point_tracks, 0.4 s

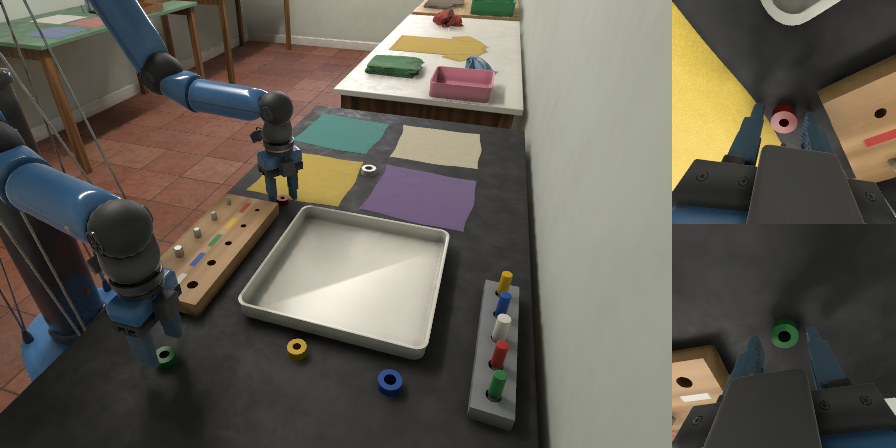R -273 188 691, 0 82 57, -30 55 -78, 50. L -131 -68 1088, 0 82 58, -84 31 -44, 44. Base. Camera 594, 0 -82 -58
0: (140.6, 286.8, 0.623)
1: (173.3, 326.9, 0.719)
2: (145.7, 361.0, 0.664)
10: (278.4, 151.0, 1.019)
11: (270.2, 199.1, 1.074)
12: (293.4, 191.7, 1.103)
base: (0.000, 0.000, 0.000)

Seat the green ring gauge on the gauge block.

0: (141.9, 290.3, 0.626)
1: (174.3, 329.7, 0.722)
2: (147.0, 363.9, 0.668)
10: (278.6, 151.7, 1.020)
11: (270.3, 199.7, 1.075)
12: (293.6, 192.4, 1.103)
